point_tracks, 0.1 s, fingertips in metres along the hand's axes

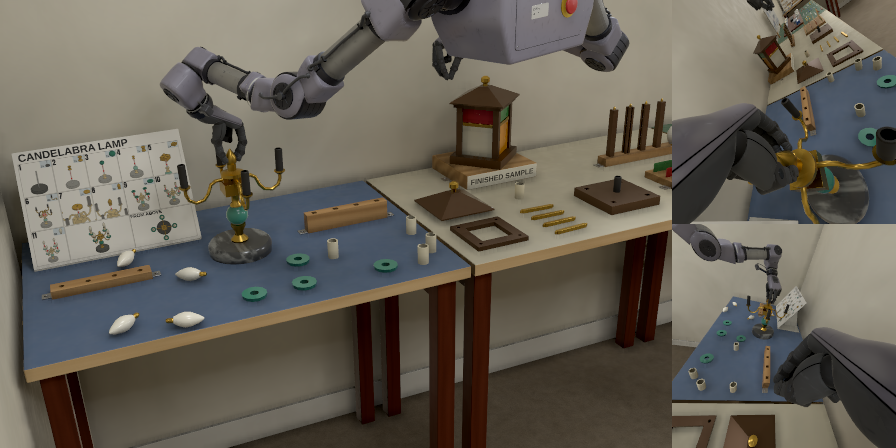R 291 -388 1995, 0 100 8, -100 -1 2, 0, tips 15 41 124, 21 51 125, 5 49 125, -12 41 60, -27 39 55. L -254 -162 1859, 4 91 41, -73 30 -61, 20, tips 17 -29 124, 22 -64 125, 5 -64 125, -12 -42 56, -28 -40 51. Base. Camera 831, -5 -92 -40
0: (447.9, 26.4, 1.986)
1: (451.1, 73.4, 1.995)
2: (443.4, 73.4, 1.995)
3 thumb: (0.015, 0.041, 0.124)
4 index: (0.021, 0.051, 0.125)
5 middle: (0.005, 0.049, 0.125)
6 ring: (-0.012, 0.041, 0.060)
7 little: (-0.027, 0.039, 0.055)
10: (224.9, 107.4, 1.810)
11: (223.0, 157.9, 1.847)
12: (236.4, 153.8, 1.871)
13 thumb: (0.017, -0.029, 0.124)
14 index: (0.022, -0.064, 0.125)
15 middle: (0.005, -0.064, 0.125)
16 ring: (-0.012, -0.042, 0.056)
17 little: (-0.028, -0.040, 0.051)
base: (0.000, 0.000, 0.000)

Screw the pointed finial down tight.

0: (447.9, 26.3, 1.986)
1: (451.0, 73.3, 1.995)
2: (443.3, 73.3, 1.995)
3 thumb: (0.015, 0.044, 0.123)
4 index: (0.021, 0.049, 0.124)
5 middle: (0.005, 0.049, 0.124)
6 ring: (-0.011, 0.041, 0.060)
10: (223.7, 107.4, 1.811)
11: (224.2, 156.8, 1.854)
12: (233.8, 154.9, 1.864)
13 thumb: (0.015, -0.045, 0.119)
14 index: (0.021, -0.055, 0.123)
15 middle: (0.005, -0.057, 0.122)
16 ring: (-0.012, -0.043, 0.056)
17 little: (-0.028, -0.041, 0.050)
